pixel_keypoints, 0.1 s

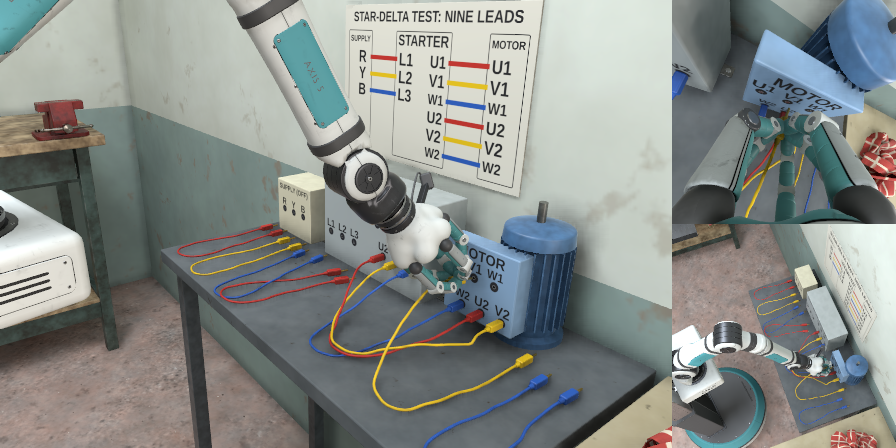R 185 79 863, 63 59 51, 17 53 -83, 5, tips 0 -10 142, 8 -3 141, 5 7 141, -3 13 143, -11 -9 143. Base. Camera 493, 0 -94 -35

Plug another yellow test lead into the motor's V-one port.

R575513493616568498621579503t500509494i485506489m490488490r508481486l518513486 B500500500
